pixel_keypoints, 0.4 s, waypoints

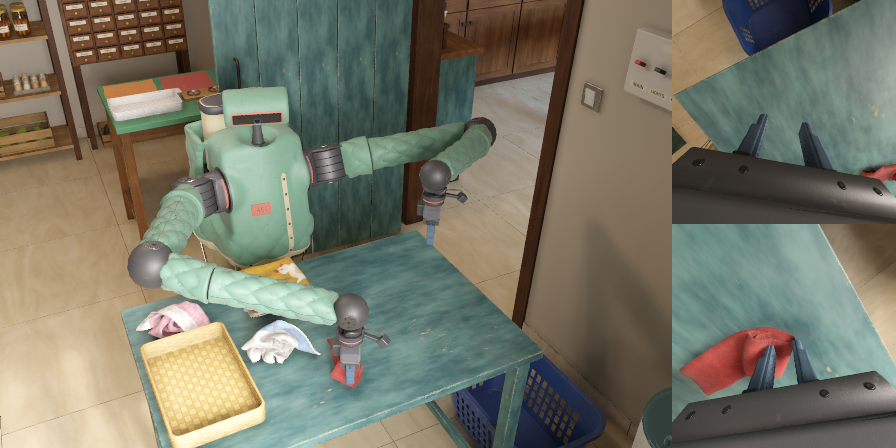R 37 386 1717, 1 85 53, -3 53 -85, 24. L 285 36 2026, 1 84 54, -20 53 -83, 44. Base. Camera 1282, -1 -84 -54

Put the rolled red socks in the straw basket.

R513669500513713500513731501 L595465500 B500500500
